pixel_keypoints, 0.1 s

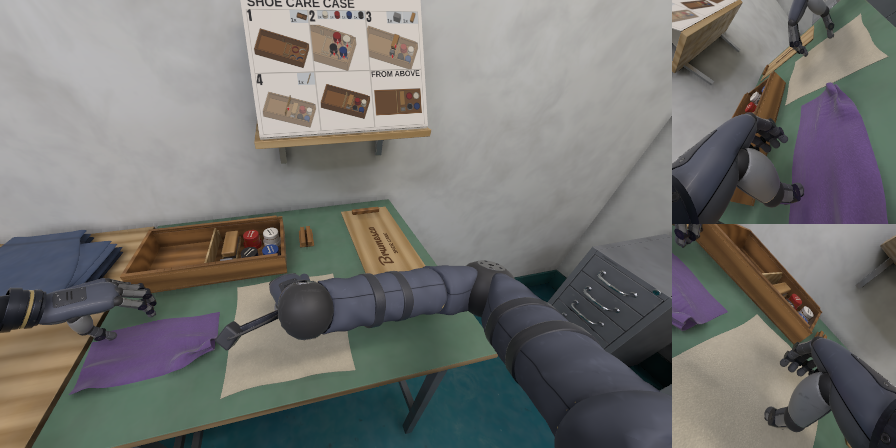R -102 188 533, -2 71 70, -42 -64 64, 60, tips 15 9 124, 21 84 125, 4 84 125, -13 85 122, -27 87 109. L -420 201 518, 11 65 75, -78 53 -34, 60, tips 15 -9 124, 21 -84 126, 4 -84 125, -13 -85 122, -27 -87 109. Base. Head -11 37. Camera 1324, 0 -80 -60

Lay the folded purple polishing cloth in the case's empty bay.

R477567568487645538473597550t500500500i500500500m500500500r500500500l500500500 L258601507282662500322635486t500500500i500500500m500500501r500500499l500500500 B500500500
